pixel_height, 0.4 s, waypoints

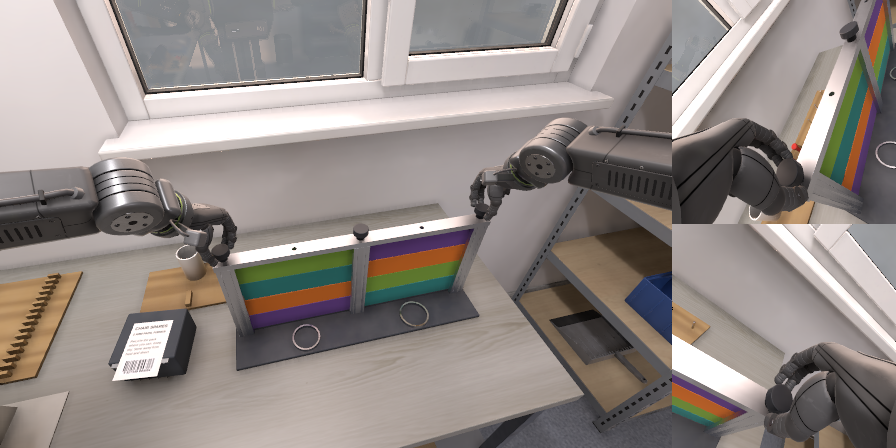R 288 402 499, 0 100 -2, -5 2 100, 31, tips 11 18 104, 21 61 105, 5 61 105, -8 34 48, -18 34 44. L -198 402 385, -1 100 -1, -34 -2 -94, 31, tips 16 -18 105, 19 -61 105, 6 -61 105, -8 -34 48, -18 -34 43. Base. Head -1 41. Camera 665, 0 66 75, 100 0 0

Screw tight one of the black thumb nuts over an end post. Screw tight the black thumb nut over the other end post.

R482206264501388501501t501499500i499501500m500501500r500500503l500500503 L220249264502387500501t499501500i501500500m500500500r500501505l500501504
